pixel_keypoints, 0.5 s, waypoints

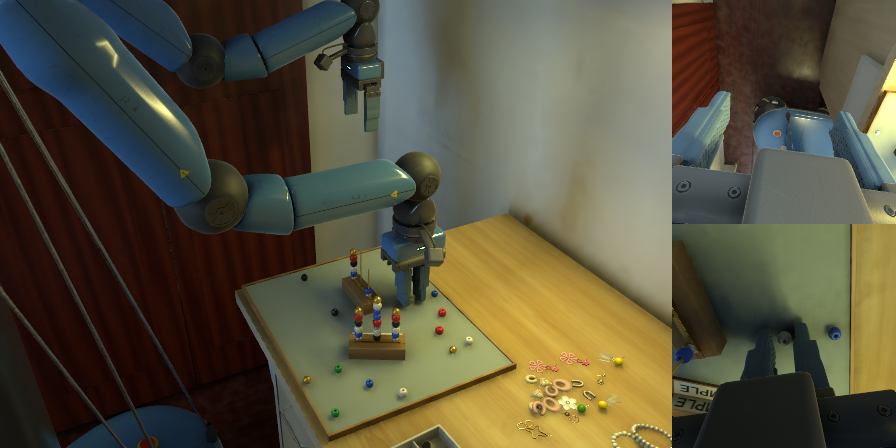R 128 119 1096, 3 86 51, 91 -23 34, 20. L 52 -223 1341, 3 86 51, 37 47 -80, 94. Base. Camera 695, -3 -86 -51

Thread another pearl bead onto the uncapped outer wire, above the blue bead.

R576517502566610504581603501 L523254500 B500500500
